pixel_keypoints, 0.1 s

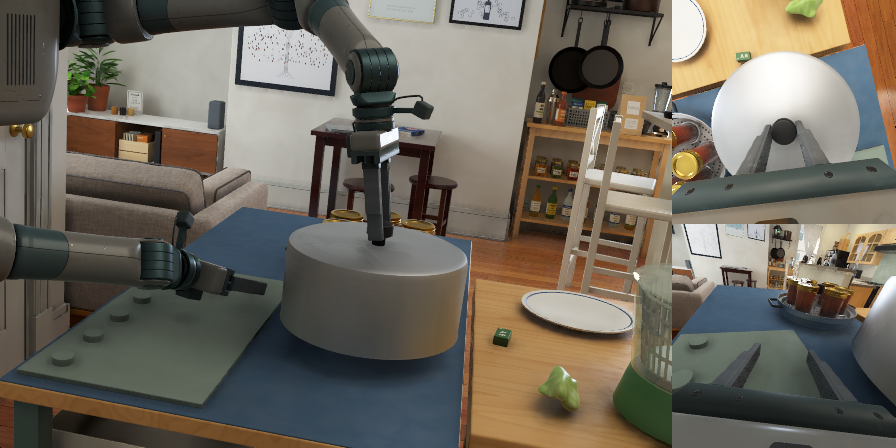R -182 109 1464, 44 17 88, 85 22 -47, 86. L 73 9 1282, 6 98 20, -31 21 -93, 43. Base. Camera 535, 10 -96 -25

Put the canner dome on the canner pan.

R366573500 L544334517544444520551437513 B500500500
